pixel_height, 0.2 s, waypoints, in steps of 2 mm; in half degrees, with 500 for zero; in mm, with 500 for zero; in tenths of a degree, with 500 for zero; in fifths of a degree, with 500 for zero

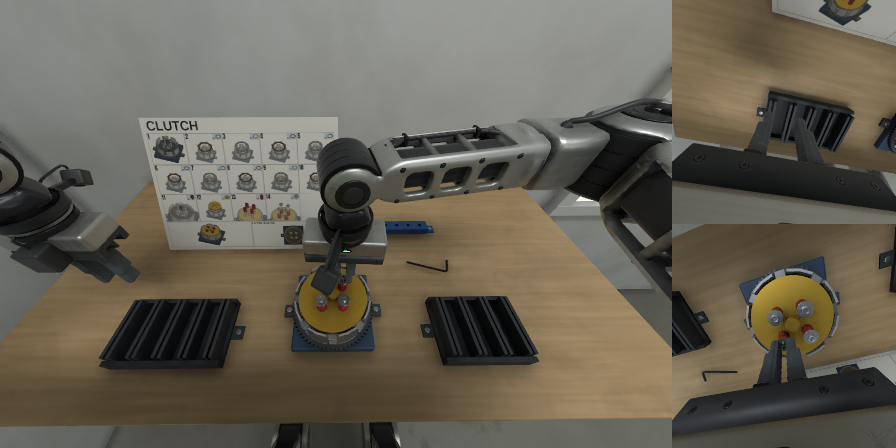R 12 347 201, 0 100 1, -100 0 5, 9. L -360 326 191, 0 100 0, 100 0 0, 30. Base. Head 0 47. Camera 1308, 0 73 68, 100 0 0

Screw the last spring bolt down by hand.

R342275480500561501491 L116273491 B500500500
